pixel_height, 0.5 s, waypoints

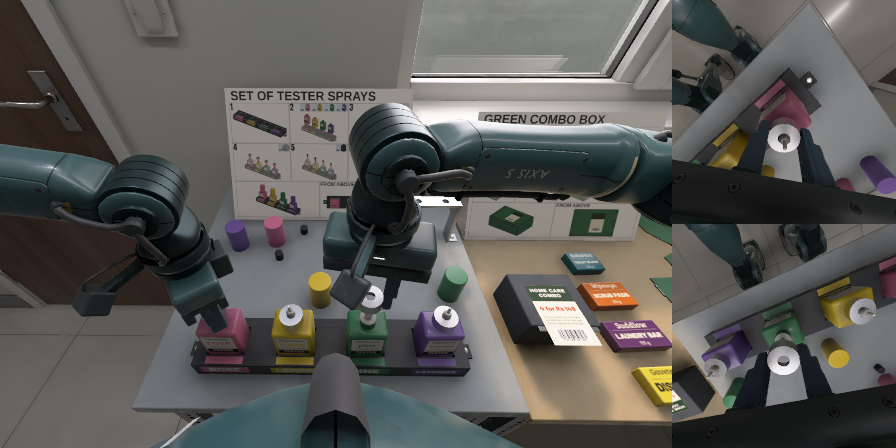R 45 332 206, 0 100 0, -98 0 18, 32. L -174 380 210, -1 100 0, -56 0 83, 32. Base. Head 0 45. Camera 506, 0 70 71, 100 0 0

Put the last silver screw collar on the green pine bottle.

R370297164500500500468 L212311125500506501469 B500500500
